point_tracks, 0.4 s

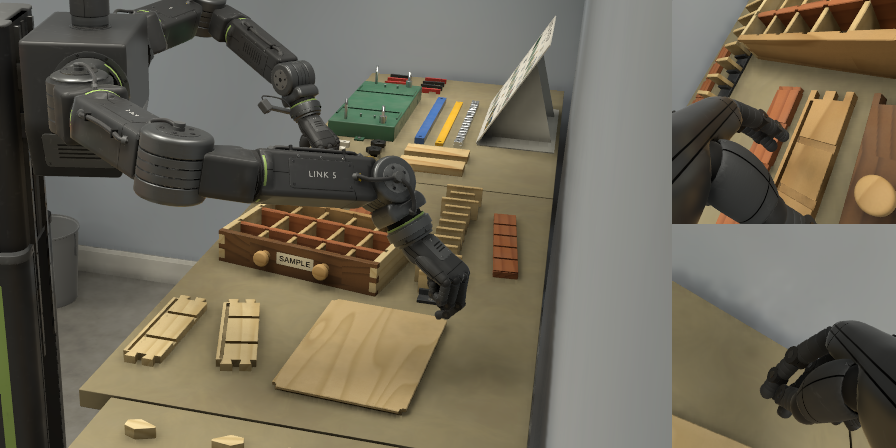R 151 125 1383, -4 93 37, 88 21 -43, 0, tips 14 47 100, 22 43 104, 4 37 101, -9 35 50, -18 34 46. L -42 -101 1989, -6 92 40, -66 -33 67, 72, tips 13 3 105, 20 -81 106, 5 -82 105, -8 -34 55, -18 -32 50. Base. Camera 720, 4 -93 -38
0: (448.7, 232.8, 1.339)
1: (435.2, 309.5, 1.388)
2: (448.3, 313.0, 1.379)
3: (0.014, 0.047, 0.100)
4: (0.022, 0.043, 0.104)
5: (0.004, 0.037, 0.101)
6: (-0.009, 0.035, 0.050)
7: (-0.018, 0.034, 0.046)
10: (316.9, 116.6, 1.942)
11: (299.8, 166.6, 2.020)
12: (328.9, 180.1, 1.959)
13: (0.013, 0.003, 0.105)
14: (0.020, -0.081, 0.106)
15: (0.005, -0.082, 0.105)
16: (-0.008, -0.034, 0.055)
17: (-0.018, -0.032, 0.050)
base: (0.000, 0.000, 0.000)

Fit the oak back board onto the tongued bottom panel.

0: (448.7, 233.1, 1.339)
1: (435.2, 309.7, 1.388)
2: (448.3, 313.2, 1.379)
3: (0.010, 0.039, 0.103)
4: (0.023, 0.045, 0.105)
5: (0.004, 0.041, 0.103)
7: (-0.018, 0.034, 0.045)
10: (332.5, 116.8, 2.001)
11: (311.1, 167.9, 2.066)
12: (349.5, 176.4, 2.027)
13: (0.013, 0.002, 0.105)
14: (0.020, -0.082, 0.106)
